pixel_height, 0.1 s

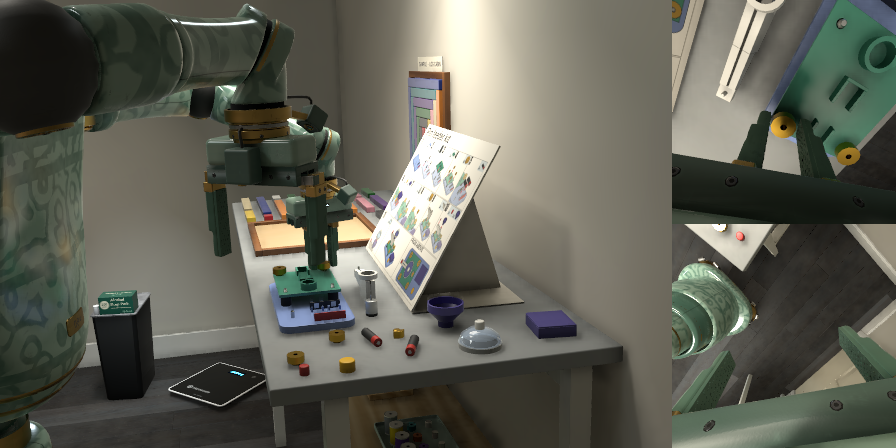R -84 198 763, 0 100 0, 89 0 -46, 110. L -43 358 1272, 1 100 0, -91 1 -42, 29. Base. Camera 414, -1 22 97, 100 5 0

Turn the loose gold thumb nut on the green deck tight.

R267247216 L322260056500445500500
